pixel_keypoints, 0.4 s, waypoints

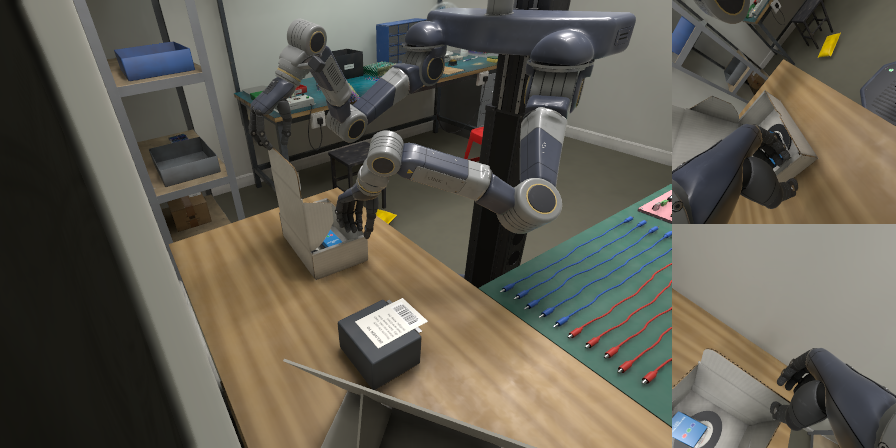R -141 -194 923, 8 84 53, -88 31 -36, 24, tips 15 27 125, 21 66 126, 4 68 126, -13 66 122, -28 70 110. L 64 14 946, 1 93 38, 42 34 -84, 28, tips 15 -26 124, 21 -70 125, 4 -69 125, -13 -69 121, -28 -71 109. Base. Camera 637, -7 -84 -54

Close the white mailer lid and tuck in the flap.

R433321525448393521433398525t500502500i500499500m500497499r500499500l501497500 L525449514529524513520514513t500501500i500500500m500501500r500501500l500501500 B500500500
